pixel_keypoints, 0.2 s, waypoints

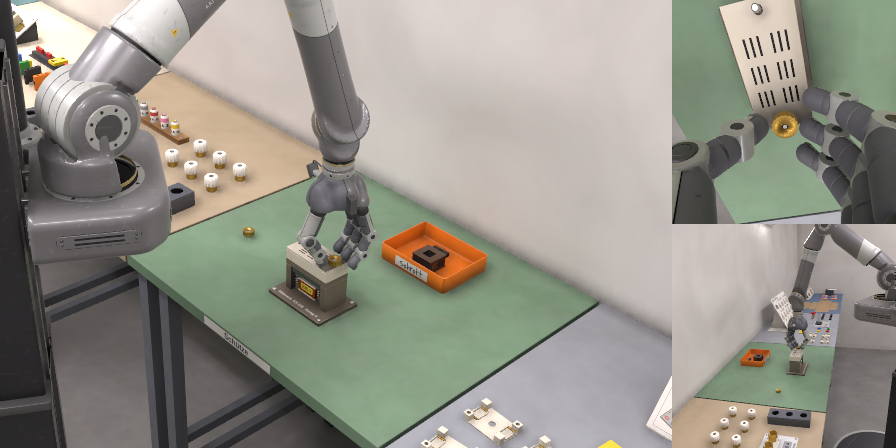R -3 56 1817, -4 85 52, 89 -21 41, 28, tips 0 -27 175, 30 25 178, 0 25 178, -30 24 178. Base. Camera 1123, 4 -85 -52

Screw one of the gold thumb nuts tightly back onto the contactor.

R501462500490550498505538502t500504499i500498499m500497499r500498499
